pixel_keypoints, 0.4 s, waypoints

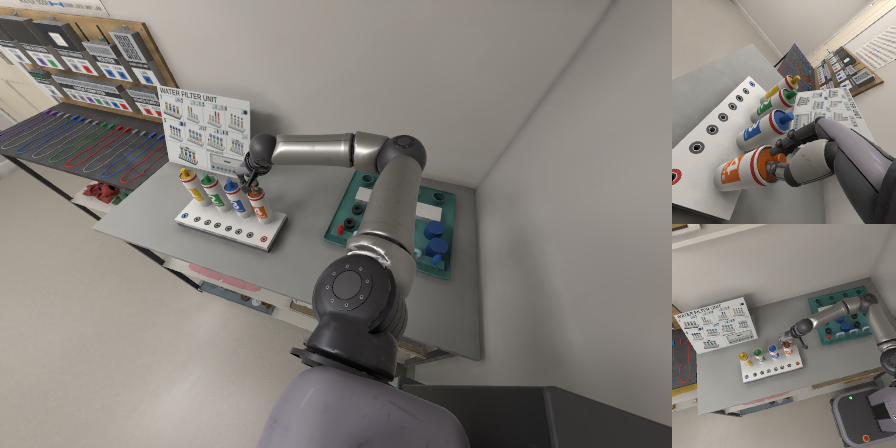R -249 -104 668, -3 55 83, -84 -46 28, 8, tips 12 27 104, 19 45 105, 6 50 106, -8 36 47. Base. Head -71 54. Camera 671, 0 -58 -82

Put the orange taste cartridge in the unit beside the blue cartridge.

R403398500420451498412443502t500494500i501509500m500507500r500500502 E501500
